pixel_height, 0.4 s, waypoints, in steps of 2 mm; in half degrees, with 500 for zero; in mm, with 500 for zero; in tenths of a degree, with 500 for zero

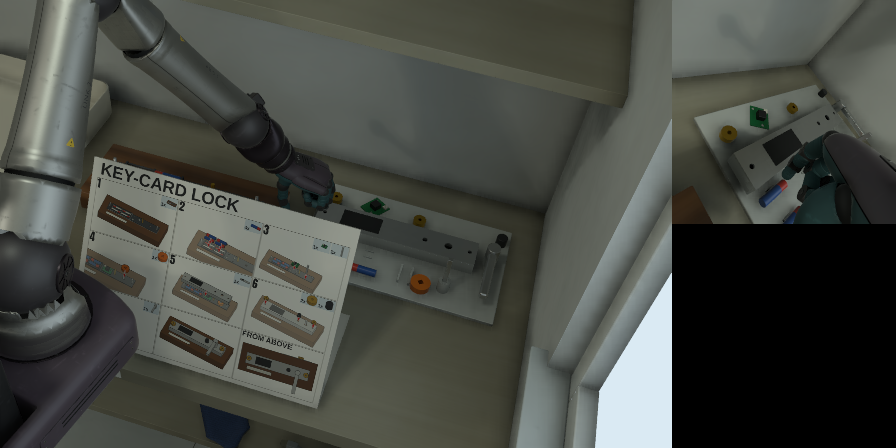R 41 1048 1021, 0 100 0, 98 0 17, 36, tips 15 12 124, 15 81 125, 6 43 74, -10 40 66, -22 39 60. Base. Camera 1938, 7 73 68, 100 -9 0

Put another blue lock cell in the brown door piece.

R328219433500553500501t500500500i500500500m500500500r500500499l500500500 B500500500
